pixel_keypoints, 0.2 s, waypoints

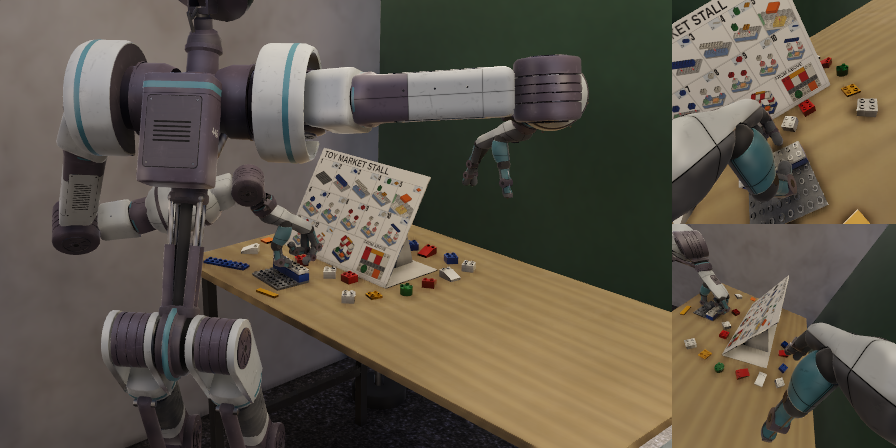R 366 -95 2018, -10 97 24, -50 -25 83, 119, tips 21 -14 152, 30 130 154, 6 130 155. L -101 108 2154, 4 98 19, -82 14 -56, 17, tips 24 -31 134, 25 -84 135, 9 -54 92. Base. Camera 826, 0 -95 -32

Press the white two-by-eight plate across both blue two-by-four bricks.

R657367500669449500632431500t500500500i500500500 L454488504452558505461555503t500494499i501505500m500500501 B500500500
